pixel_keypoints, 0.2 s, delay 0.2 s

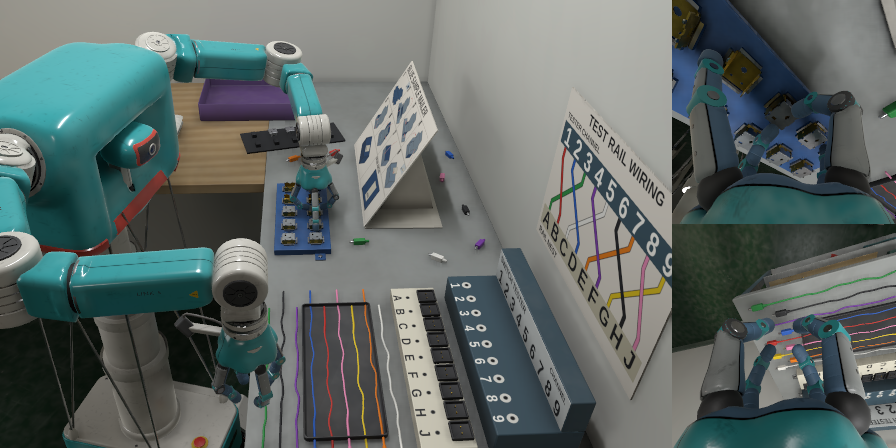R -122 236 879, -2 81 58, 83 -31 46, 33, tips 0 -23 123, 22 0 123, 0 23 123, -23 0 123. L -53 -36 1498, -1 82 58, 100 -3 7, 24, tips 0 19 111, 79 0 120, 0 -17 111, -79 0 120. Base. Camera 870, 2 -81 -58

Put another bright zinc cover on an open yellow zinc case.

R409654500396756499432730501t500500500i500500500m500500500r501500500 L476414501483477501471478501t500498499i500500500m500502499r500500500 B500500500
